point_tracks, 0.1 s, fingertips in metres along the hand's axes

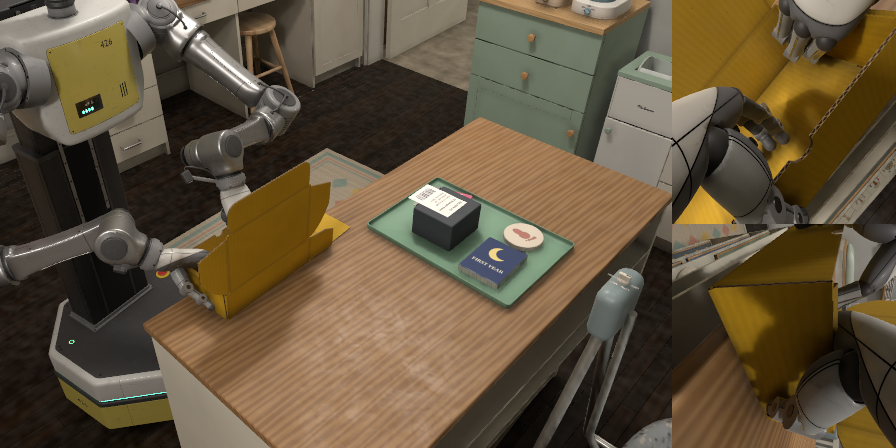R -252 159 1352, 54 84 4, 67 -46 58, 3, tips 17 39 133, 23 58 134, 7 59 133, -12 59 131. L -220 56 1486, -5 71 70, -48 -63 61, 68, tips 12 -11 134, 24 -94 135, 6 -97 134, -11 -88 132. Base. Camera 1822, -1 -79 -62
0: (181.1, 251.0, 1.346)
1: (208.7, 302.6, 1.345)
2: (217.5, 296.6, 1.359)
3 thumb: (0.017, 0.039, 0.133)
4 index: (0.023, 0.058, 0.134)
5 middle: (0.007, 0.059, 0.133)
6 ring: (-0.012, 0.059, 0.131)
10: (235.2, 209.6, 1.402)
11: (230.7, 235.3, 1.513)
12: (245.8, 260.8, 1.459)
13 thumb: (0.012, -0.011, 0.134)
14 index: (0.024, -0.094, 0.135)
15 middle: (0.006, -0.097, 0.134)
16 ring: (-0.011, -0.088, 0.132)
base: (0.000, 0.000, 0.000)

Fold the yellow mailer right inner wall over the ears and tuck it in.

0: (182.8, 258.5, 1.356)
1: (210.1, 309.7, 1.358)
2: (217.7, 304.5, 1.369)
3 thumb: (0.020, 0.070, 0.119)
4 index: (0.022, 0.044, 0.127)
5 middle: (0.006, 0.054, 0.131)
6 ring: (-0.011, 0.056, 0.130)
10: (236.4, 216.9, 1.411)
11: (232.0, 241.2, 1.520)
12: (244.3, 263.7, 1.479)
13 thumb: (0.012, -0.012, 0.134)
14 index: (0.025, -0.093, 0.135)
15 middle: (0.007, -0.093, 0.136)
16 ring: (-0.012, -0.088, 0.132)
